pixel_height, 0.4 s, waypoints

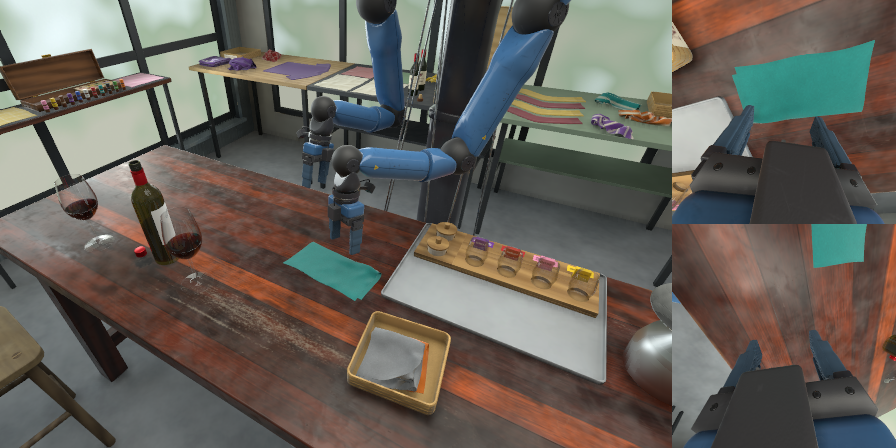R -76 591 1047, -15 97 -21, -57 -26 -78, 70. L 15 626 782, -3 99 -14, -55 10 83, 82. Base. Camera 724, -1 59 81, 100 1 0

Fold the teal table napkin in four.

L333241098516460500508 B500500500
